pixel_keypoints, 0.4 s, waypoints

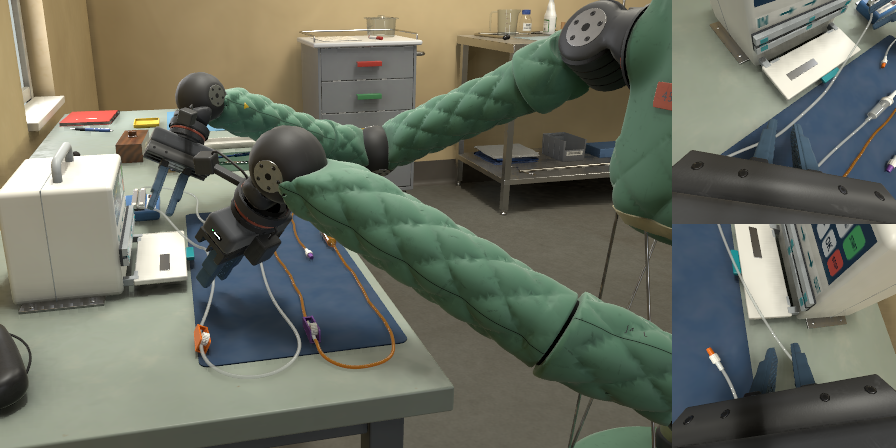R -291 -31 1166, -26 92 -29, -87 -35 -33, 20. L -159 64 911, -50 63 60, 58 -27 77, 20. Camera 387, -1 -95 -32

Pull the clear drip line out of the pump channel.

R348334533342433537309414532 L429438471400523477373540470
